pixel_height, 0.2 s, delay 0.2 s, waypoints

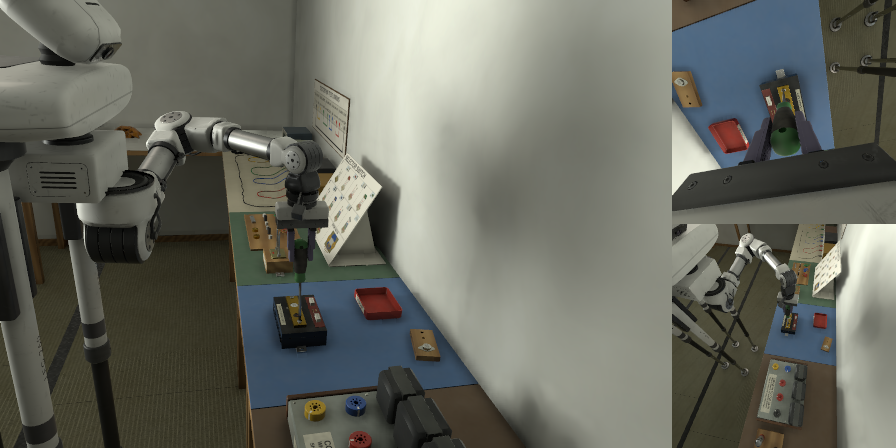R -47 483 1021, 2 100 -1, -98 2 -20, 31. Base. Camera 709, 2 37 93, 100 -7 0

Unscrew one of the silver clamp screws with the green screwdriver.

R299255224498395501491 B500500500
